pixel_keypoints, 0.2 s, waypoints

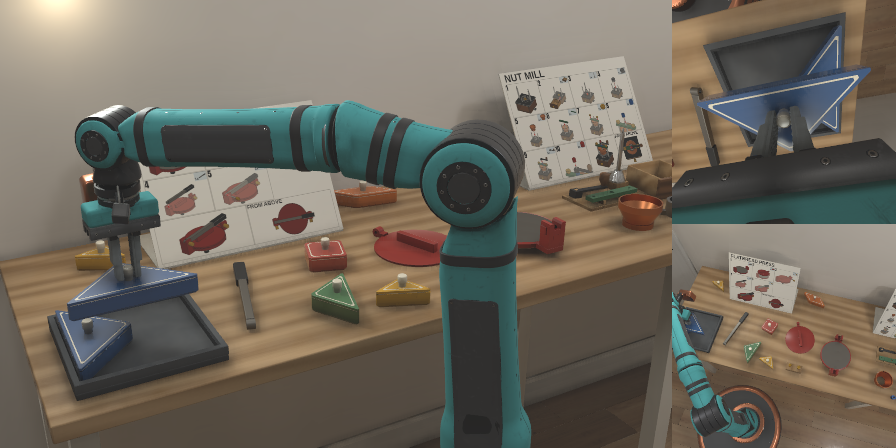R -337 75 1337, 1 92 40, -87 20 -45, 17. Base. Camera 1593, -2 -92 -39

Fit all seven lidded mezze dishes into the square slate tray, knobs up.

R299522481313622479301627484 B501499500
